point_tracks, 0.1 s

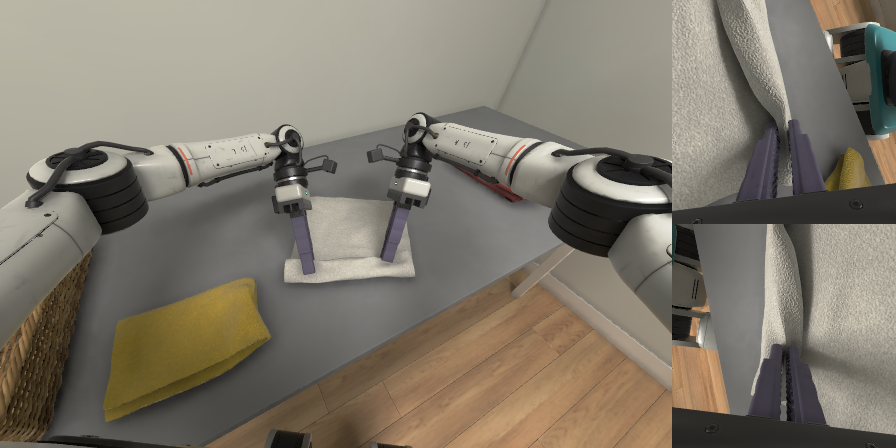R 112 67 525, -23 95 20, 2 -20 98, 6. L -56 90 505, 19 98 5, -2 5 -100, 12. Base. Head 6 46. Camera 1235, 0 -70 -72
0: (402.1, 200.1, 0.501)
1: (387.7, 255.7, 0.513)
2: (385.4, 251.7, 0.538)
10: (296.9, 209.5, 0.499)
11: (307.3, 267.6, 0.489)
12: (309.3, 264.1, 0.521)
base: (0.000, 0.000, 0.000)
head: (0.099, 0.799)

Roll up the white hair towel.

0: (402.1, 200.2, 0.501)
1: (387.7, 255.8, 0.513)
2: (385.4, 251.8, 0.539)
10: (296.4, 209.3, 0.490)
11: (305.6, 270.6, 0.463)
12: (309.8, 263.5, 0.527)
